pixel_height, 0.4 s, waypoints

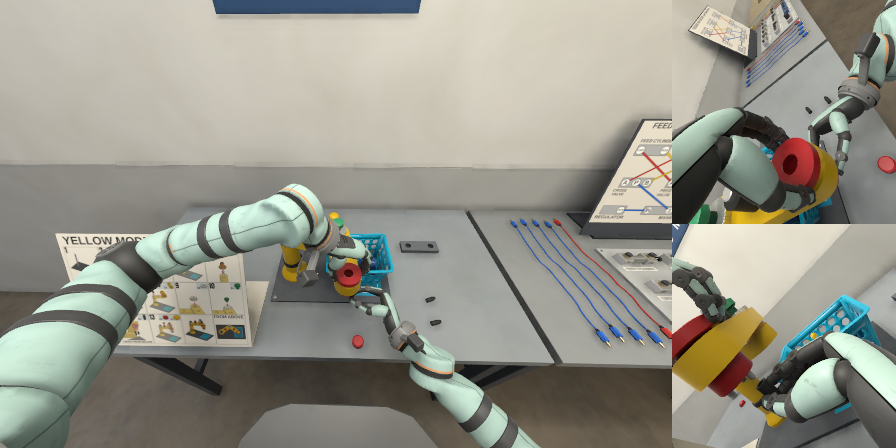R 43 489 262, -96 -5 27, 26 5 96, 7, tips 12 27 105, 20 46 106, 5 47 105. L 25 395 262, -4 100 1, -94 -4 -34, 46, tips 13 -10 104, 19 -69 105, 5 -68 105. Base. Head 2 40. Camera 632, 0 70 72, 100 0 0

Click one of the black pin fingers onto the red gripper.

R353294146499500502493t502515495i498493497m500493497 L347273236500500500485t502474494i498515498m500511498 B500500500
